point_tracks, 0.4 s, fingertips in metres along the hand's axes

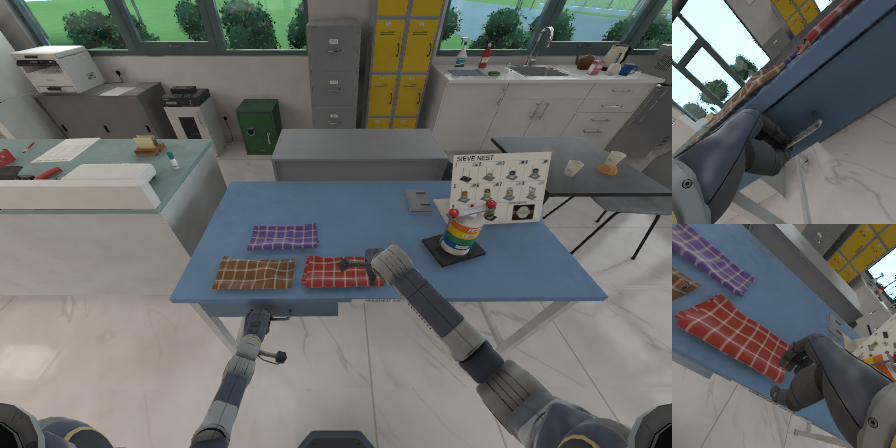R 105 157 751, 0 72 70, 1 -70 72, 33, tips 15 23 124, 21 71 125, 4 71 125, -12 72 121, -27 73 110. L -239 344 876, 0 31 95, -1 95 -31, 0, tips 15 -47 121, 21 -53 125, 4 -50 122, -12 -52 121, -28 -60 109. Base. Head 0 44. Camera 1562, 0 -72 -70
0: (373.6, 249.1, 0.667)
1: (370.1, 281.8, 0.732)
2: (368.5, 267.1, 0.770)
3 thumb: (0.015, 0.023, 0.124)
4 index: (0.021, 0.071, 0.125)
5 middle: (0.004, 0.071, 0.125)
6 ring: (-0.012, 0.072, 0.121)
7 little: (-0.027, 0.073, 0.110)
10: (258.0, 322.0, 0.762)
11: (267.7, 322.4, 0.873)
12: (268.2, 316.4, 0.879)
13 thumb: (0.015, -0.047, 0.121)
14 index: (0.021, -0.053, 0.125)
15 middle: (0.004, -0.050, 0.122)
16 ring: (-0.012, -0.052, 0.121)
17 little: (-0.028, -0.060, 0.109)
base: (0.000, 0.000, 0.000)
head: (0.001, 0.769)

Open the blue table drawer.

0: (373.6, 249.1, 0.667)
1: (370.1, 281.8, 0.732)
2: (368.5, 267.2, 0.770)
6 ring: (-0.012, 0.071, 0.121)
7 little: (-0.027, 0.074, 0.110)
10: (257.7, 321.3, 0.758)
11: (267.5, 321.7, 0.870)
12: (268.0, 315.7, 0.876)
13 thumb: (0.019, -0.075, 0.105)
14 index: (0.020, -0.034, 0.115)
15 middle: (0.005, -0.045, 0.120)
16 ring: (-0.012, -0.049, 0.120)
17 little: (-0.027, -0.057, 0.109)
